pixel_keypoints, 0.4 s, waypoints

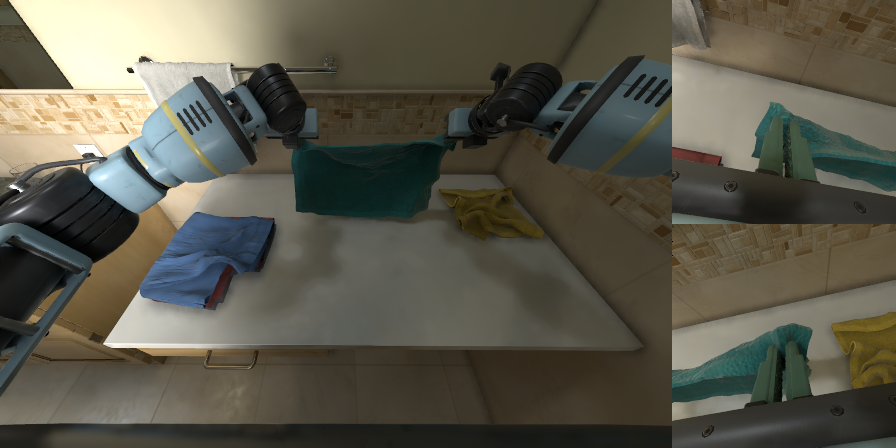R 285 -213 555, -1 -9 100, 100 0 1, 6. L -93 -214 557, -1 -9 100, 100 0 1, 4. Base. Head 0 46. Camera 1329, 0 -70 -72

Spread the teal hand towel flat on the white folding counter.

R639386547603407538616407537 L453387546466407537459407537 B500500500
